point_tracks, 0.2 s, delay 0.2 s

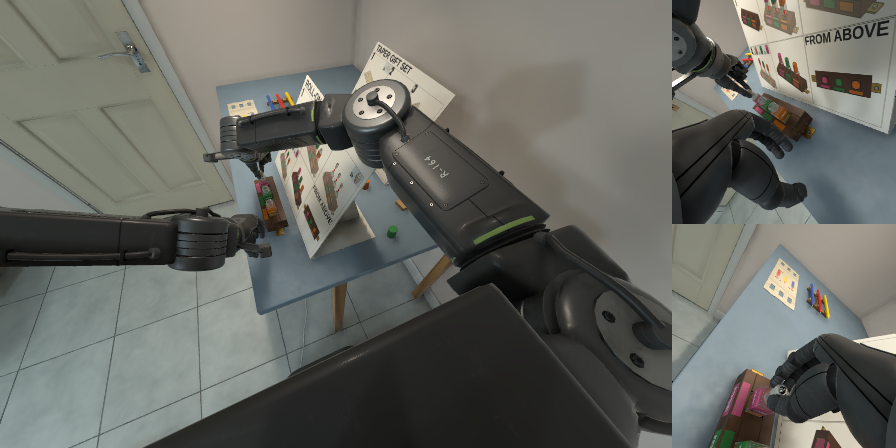R -225 -150 654, -1 57 82, -13 -81 56, 7, tips 13 28 104, 20 46 105, 5 49 103, -9 36 47, -18 35 43. L -178 45 504, 0 57 82, 5 82 -57, 36, tips 13 -15 104, 20 -63 105, 6 -63 105, -8 -34 55, -18 -32 50. Base. Camera 540, 0 -58 -82
0: (244.5, 134.9, 0.555)
1: (257.6, 174.8, 0.646)
2: (258.2, 168.4, 0.662)
3: (0.013, 0.028, 0.104)
4: (0.020, 0.046, 0.105)
5: (0.005, 0.049, 0.103)
6: (-0.009, 0.036, 0.047)
7: (-0.018, 0.035, 0.043)
10: (236.8, 209.8, 0.405)
11: (254.0, 254.2, 0.488)
12: (257.7, 232.6, 0.520)
13: (0.013, -0.015, 0.104)
14: (0.020, -0.063, 0.105)
15: (0.006, -0.063, 0.105)
16: (-0.008, -0.034, 0.055)
17: (-0.018, -0.032, 0.050)
base: (0.000, 0.000, 0.000)

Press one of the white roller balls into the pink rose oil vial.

0: (246.1, 138.1, 0.563)
1: (258.9, 176.4, 0.656)
2: (259.3, 171.7, 0.667)
3: (0.014, 0.044, 0.099)
4: (0.019, 0.040, 0.102)
5: (0.004, 0.042, 0.101)
6: (-0.009, 0.037, 0.047)
7: (-0.018, 0.035, 0.044)
10: (237.0, 209.5, 0.406)
11: (254.1, 253.9, 0.488)
12: (257.8, 232.4, 0.520)
17: (-0.017, -0.032, 0.050)
